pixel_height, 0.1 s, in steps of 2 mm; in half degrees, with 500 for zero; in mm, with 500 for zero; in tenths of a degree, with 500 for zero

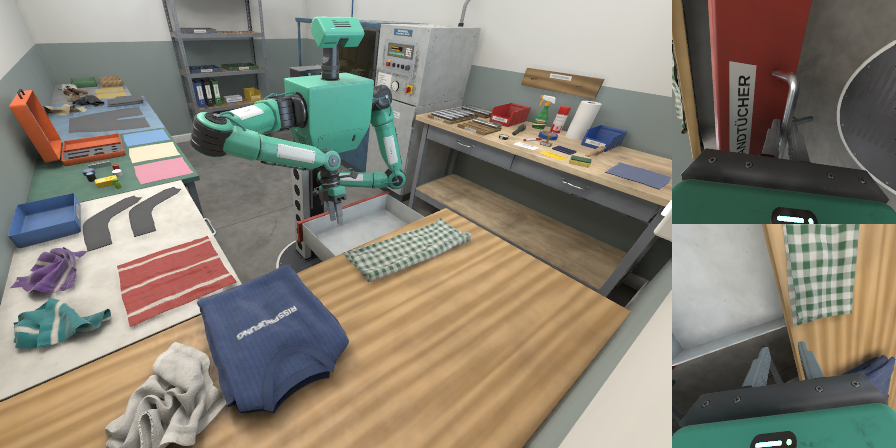R 18 617 909, 17 94 -29, 48 -34 -81, 41. L 50 839 1276, 45 64 -62, -37 77 52, 12. Base. Camera 1555, 2 58 82, 100 -3 0

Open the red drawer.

R335217469 L339212358501500501488
